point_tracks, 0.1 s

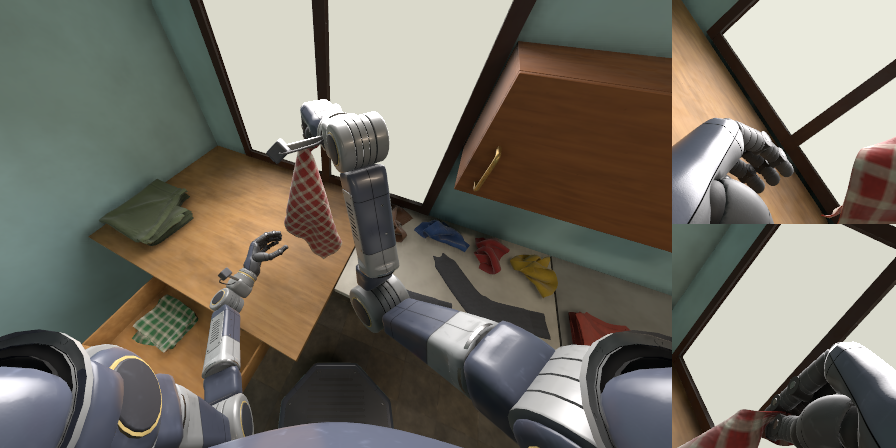R -55 -187 506, -17 12 98, -29 -96 7, 0, tips 16 43 126, 23 52 126, 4 52 128, -13 47 121, -28 49 110. L -185 58 746, 87 -39 30, 50 69 -53, 44, tips 15 -18 124, 21 -76 126, 4 -76 125, -12 -76 121, -28 -79 109. Base. Head 0 52. Camera 1527, 0 -62 -79
0: (315.3, 106.6, 0.389)
1: (311.9, 144.2, 0.505)
2: (309.4, 136.0, 0.507)
3: (0.016, 0.043, 0.126)
4: (0.023, 0.052, 0.126)
5: (0.004, 0.052, 0.128)
6: (-0.013, 0.047, 0.121)
7: (-0.028, 0.049, 0.110)
10: (243.8, 256.1, 0.710)
11: (283.1, 247.4, 0.729)
12: (276.2, 233.5, 0.763)
13: (0.015, -0.018, 0.124)
14: (0.021, -0.076, 0.126)
15: (0.004, -0.076, 0.125)
16: (-0.012, -0.076, 0.121)
17: (-0.028, -0.079, 0.109)
base: (0.000, 0.000, 0.000)
head: (0.001, 0.906)

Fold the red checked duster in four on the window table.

0: (315.3, 106.7, 0.389)
1: (311.8, 144.3, 0.505)
2: (309.4, 136.0, 0.507)
3: (0.020, 0.085, 0.103)
4: (0.018, 0.029, 0.115)
5: (0.005, 0.036, 0.119)
6: (-0.013, 0.047, 0.122)
7: (-0.028, 0.049, 0.109)
10: (244.5, 255.4, 0.711)
11: (283.4, 246.3, 0.732)
12: (277.1, 233.6, 0.763)
13: (0.015, -0.022, 0.124)
14: (0.021, -0.073, 0.126)
15: (0.004, -0.075, 0.125)
16: (-0.012, -0.073, 0.121)
17: (-0.028, -0.076, 0.109)
